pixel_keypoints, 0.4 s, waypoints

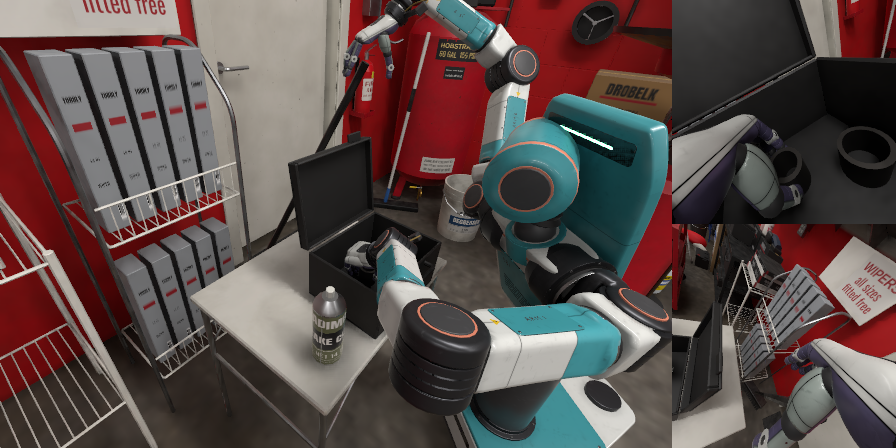R 85 -403 871, -5 84 55, -99 2 -13, 93, tips 15 -10 122, 21 103 119, 4 105 123, -13 105 119, -28 101 98. L 84 124 885, 11 68 72, 67 48 -56, 40, tips 14 -17 122, 21 -72 123, 4 -71 123, -12 -65 120, -27 -66 107. Camera 1237, 5 -84 -55

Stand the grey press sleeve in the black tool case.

R536195500 L528530507539581504520561509t500503500i499497500m500498500r500498500l500498500
